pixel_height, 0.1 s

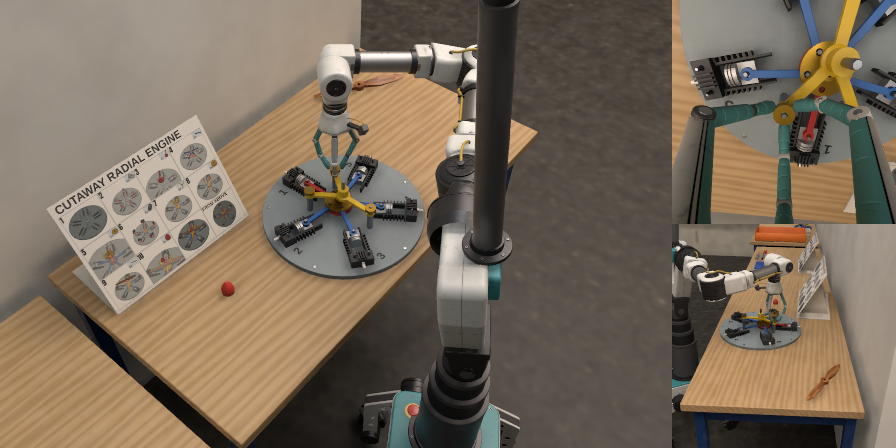R -9 1258 1285, 0 100 0, -88 0 -48, 25, tips 0 -19 199, 17 9 199, -16 10 199. Base. Camera 1346, 0 76 65, 100 1 0

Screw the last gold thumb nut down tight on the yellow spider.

R334167089500478500503t500499500i500501500m498501500 B500500500
